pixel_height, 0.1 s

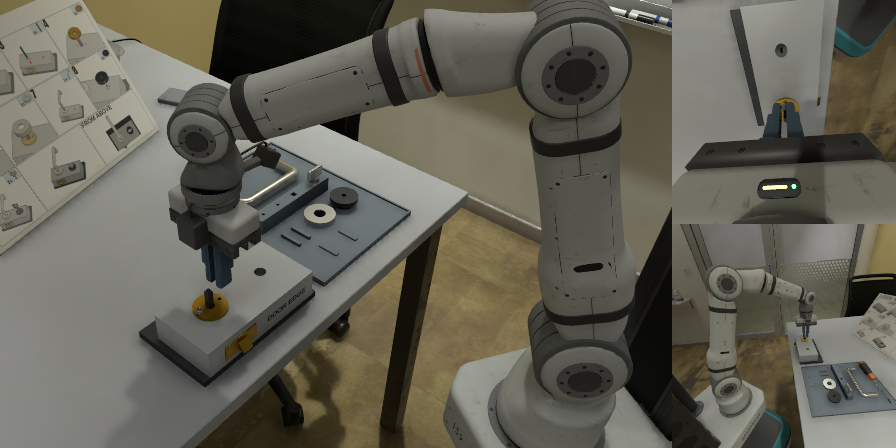R -120 588 621, 0 100 1, 79 0 -62, 7. Base. Camera 691, 3 62 78, 100 -5 0

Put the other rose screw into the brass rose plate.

R215281094499500500493 B500500500
